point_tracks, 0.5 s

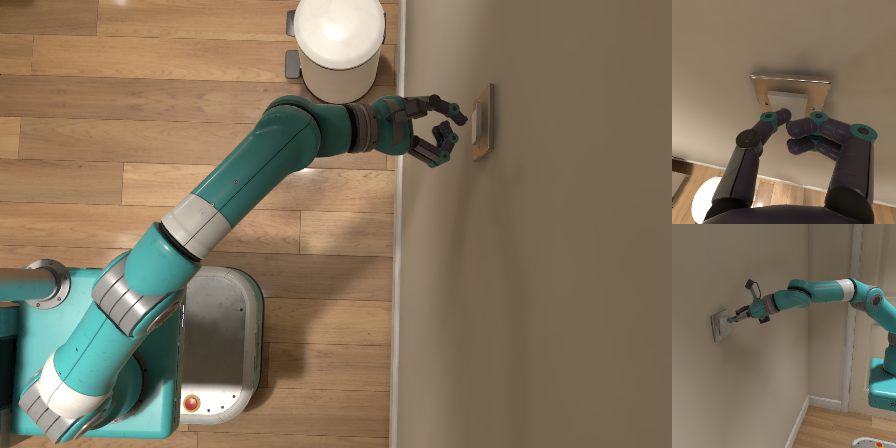R 156 -134 776, 93 -13 36, 17 98 -9, 0, tips 0 0 122, 10 9 90, -10 9 91. Camera 1925, 0 -9 -100
0: (372.1, 126.0, 0.733)
1: (454.5, 111.9, 0.777)
2: (457.4, 126.8, 0.775)
3: (0.000, 0.000, 0.122)
4: (0.010, 0.009, 0.090)
5: (-0.010, 0.009, 0.091)

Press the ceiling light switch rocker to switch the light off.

0: (385.8, 126.5, 0.734)
1: (467.5, 112.1, 0.778)
2: (470.4, 127.0, 0.776)
4: (0.010, 0.010, 0.091)
5: (-0.010, 0.010, 0.091)
